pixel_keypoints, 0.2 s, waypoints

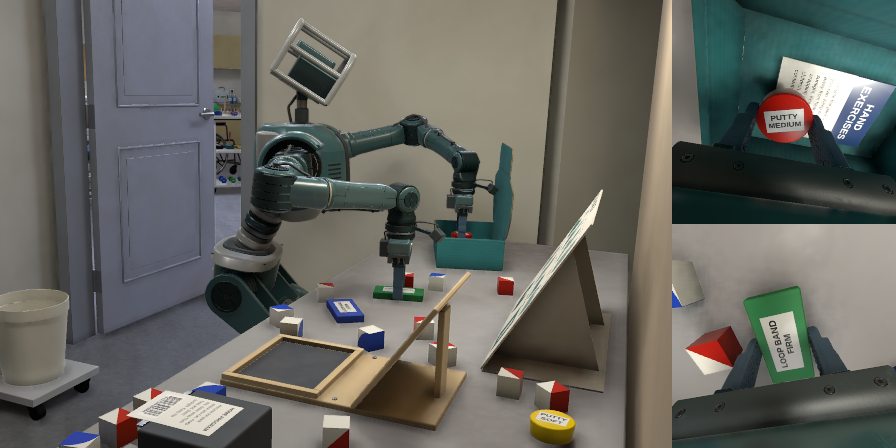R 141 147 1544, -1 98 19, -16 19 -97, 55. L 356 31 1969, -3 98 20, -11 19 -98, 59. Base. Camera 1218, 3 -98 -19

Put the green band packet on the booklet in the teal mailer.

R563522501563593499560607503 L624465502624531499621520505 B500500500
